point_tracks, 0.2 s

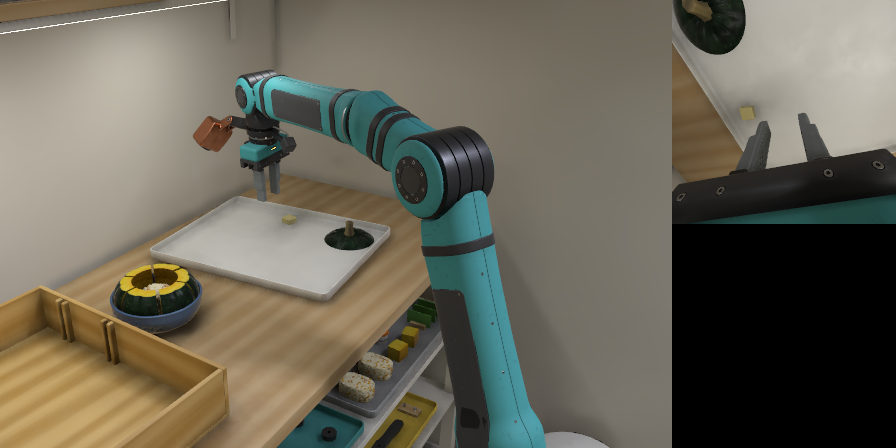R -149 -71 1489, 3 89 46, -56 40 -73, 36. Base. Camera 668, 1 -91 -42
0: (263.1, 139.3, 1.433)
1: (275.3, 186.3, 1.509)
2: (259.3, 195.5, 1.468)
base: (0.000, 0.000, 0.000)

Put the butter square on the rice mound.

0: (281.7, 147.8, 1.508)
1: (292.0, 193.7, 1.578)
2: (275.4, 201.1, 1.539)
